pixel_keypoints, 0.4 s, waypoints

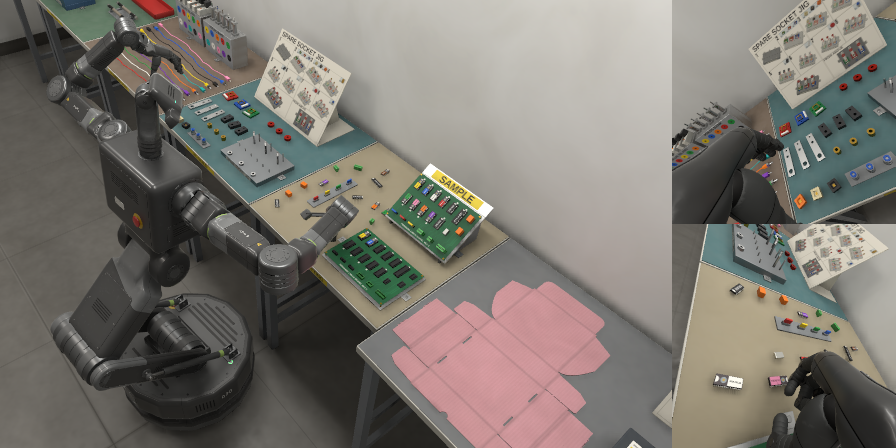R -13 31 1822, -4 71 70, -7 -71 71, 11, tips 18 28 107, 18 66 107, 7 43 74, -9 40 66, -21 39 59. L -605 -528 2063, -5 71 70, -70 48 -53, 96, tips 15 12 123, 21 -106 124, 4 -106 125, -13 -107 122, -28 -104 102. Base. Camera 1346, 5 -71 -70

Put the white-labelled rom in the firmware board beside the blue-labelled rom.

R480472505481519504477506506t500500500i500500500m500500499r500500499l500500500 L326232500317287500344270500
